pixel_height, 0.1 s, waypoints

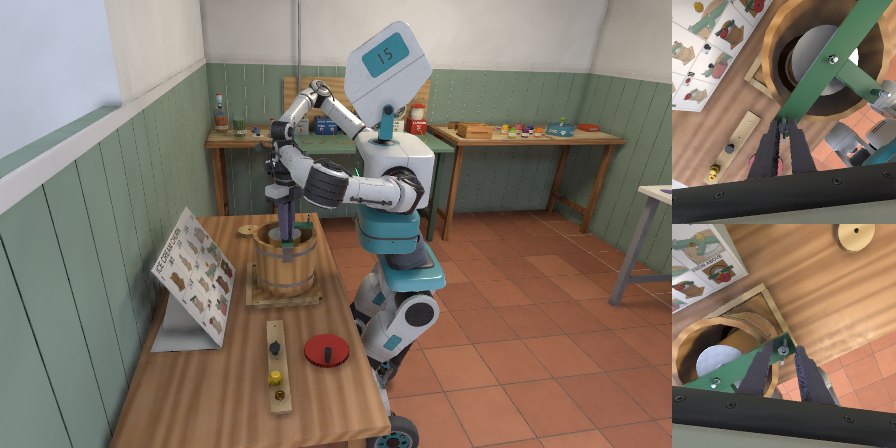R -172 563 1379, 0 100 0, 44 0 90, 34. L -128 565 1131, 0 100 0, 59 0 81, 14. Base. Camera 823, 2 42 91, 100 -4 0

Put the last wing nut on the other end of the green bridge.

R281201260500498500500 L286233256500500500520 B500500500
